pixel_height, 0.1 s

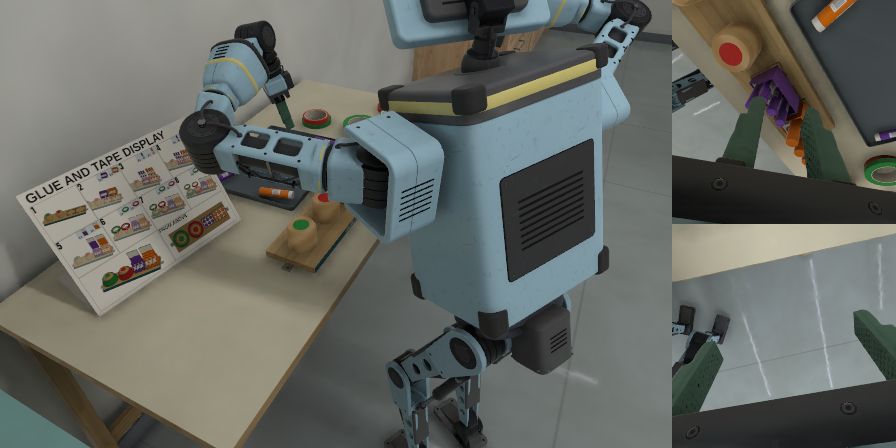R 380 547 1339, -9 98 18, 44 -12 89, 110. L -136 578 1103, 26 96 -4, -30 12 95, 32. Base. Camera 833, -2 64 77, 100 3 0

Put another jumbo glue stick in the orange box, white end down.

R476065286 L282132218503517495500 B500500500
